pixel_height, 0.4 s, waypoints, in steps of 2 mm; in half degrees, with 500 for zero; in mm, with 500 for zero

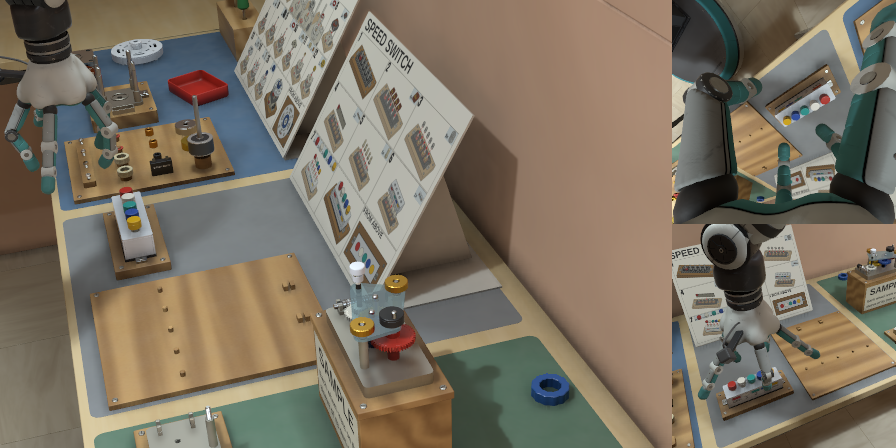R -417 674 1400, 0 100 1, 96 -1 27, 89, tips 0 -53 146, 111 -36 131, 31 43 146, -31 42 146, -111 -36 131. Camera 1642, -3 50 87, 100 6 0

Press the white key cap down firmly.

R068154484500500500501t500500500i502499498m500501500r500500500l498499498
